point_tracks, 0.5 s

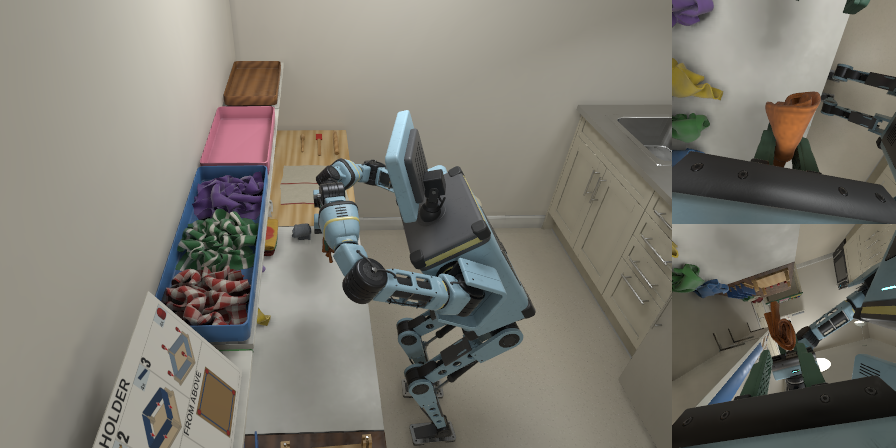R -20 -25 1707, 5 72 -69, 100 -6 1, 35. L -15 74 1612, -2 78 62, 100 -2 4, 19. Base. Camera 1348, 2 -78 -62
0: (327.9, 192.5, 1.790)
1: (321.4, 216.3, 1.706)
2: (337.2, 215.4, 1.707)
10: (330.9, 216.6, 1.537)
11: (336.5, 245.4, 1.612)
12: (324.5, 245.6, 1.611)
base: (0.000, 0.000, 0.000)

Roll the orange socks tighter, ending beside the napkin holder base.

0: (327.4, 190.0, 1.787)
1: (320.3, 215.8, 1.712)
2: (336.8, 217.9, 1.726)
10: (335.2, 230.5, 1.497)
11: (340.7, 259.4, 1.572)
12: (328.6, 259.7, 1.571)
